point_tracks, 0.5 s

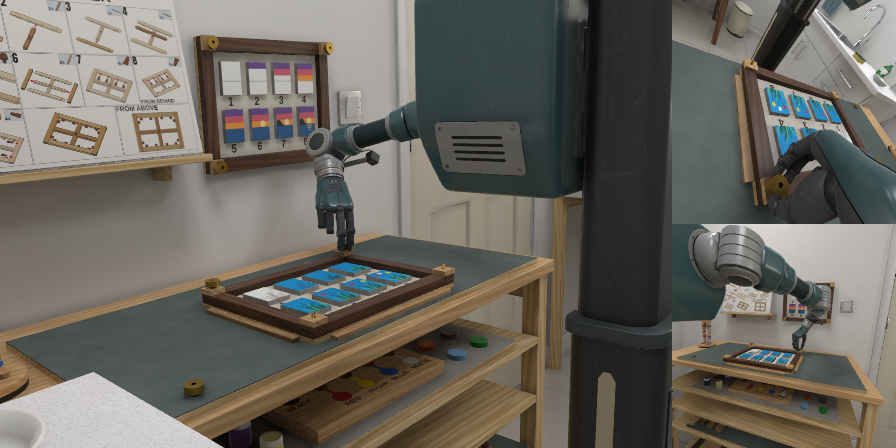R 15 39 1325, 3 98 19, 14 18 -97, 18, tips 15 30 124, 24 64 126, 6 63 125, -10 40 64, -21 39 58. Base. Camera 357, -4 -98 -19
0: (340.3, 185.5, 1.302)
1: (340.8, 239.7, 1.344)
2: (343.6, 243.5, 1.307)
3: (0.015, 0.030, 0.124)
4: (0.024, 0.064, 0.126)
5: (0.006, 0.063, 0.125)
6: (-0.010, 0.040, 0.064)
7: (-0.021, 0.039, 0.058)
base: (0.000, 0.000, 0.000)

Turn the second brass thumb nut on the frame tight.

0: (340.7, 185.4, 1.302)
1: (345.5, 240.3, 1.335)
2: (340.0, 242.6, 1.315)
3: (0.017, 0.045, 0.120)
4: (0.023, 0.055, 0.123)
5: (0.006, 0.057, 0.123)
6: (-0.010, 0.040, 0.058)
7: (-0.021, 0.040, 0.053)
